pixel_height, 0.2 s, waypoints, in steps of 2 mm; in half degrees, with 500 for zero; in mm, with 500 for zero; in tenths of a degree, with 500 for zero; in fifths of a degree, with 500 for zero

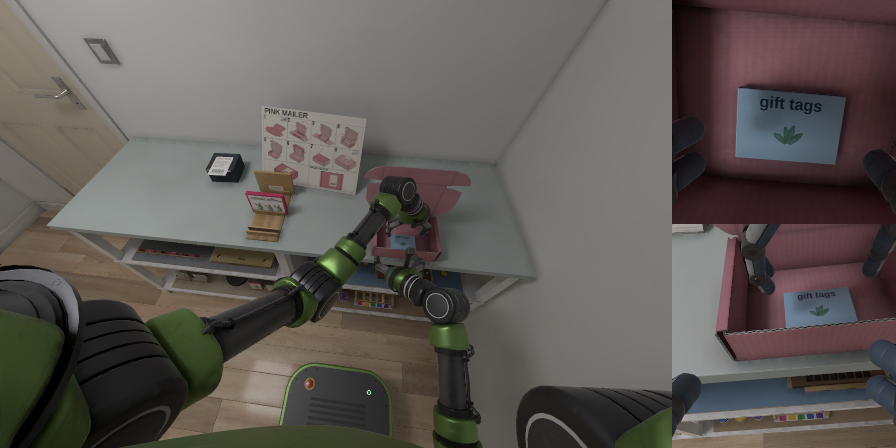R 182 670 342, 9 64 76, 99 0 -12, 99, tips 0 -59 145, 12 57 147, -12 57 147. L 239 708 471, 1 100 8, 99 0 -12, 94, tips 0 57 145, 12 -55 147, -12 -55 146. Base. Head 7 54. Camera 1586, 0 81 58, 100 0 0

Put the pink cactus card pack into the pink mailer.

R395260458500500499501t500500500i500500500m500500500 L392227448516500498532t500521499i500479498m500479499 B500500500 E499500
